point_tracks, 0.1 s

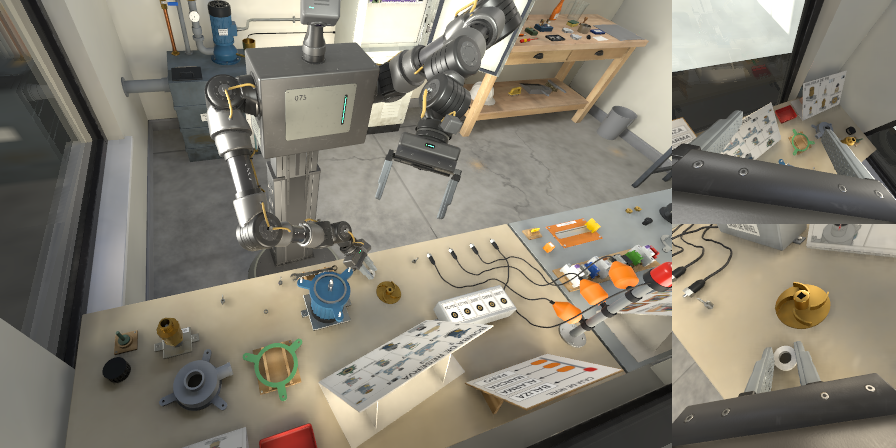R 130 176 1269, 59 71 39, -40 67 -62, 28. L 140 -40 654, -32 95 -3, -94 -31 13, 110. Base. Camera 1082, 11 -64 -76
0: (351.7, 249.0, 1.223)
1: (372.7, 266.2, 1.284)
2: (368.3, 276.3, 1.254)
10: (429.1, 141.9, 0.658)
11: (376.5, 191.3, 0.662)
12: (443.3, 212.3, 0.646)
base: (0.000, 0.000, 0.000)

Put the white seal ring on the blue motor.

0: (352.0, 247.8, 1.217)
1: (371.8, 268.1, 1.270)
2: (369.9, 272.3, 1.257)
10: (429.1, 141.9, 0.658)
11: (376.4, 191.3, 0.662)
12: (443.2, 212.3, 0.646)
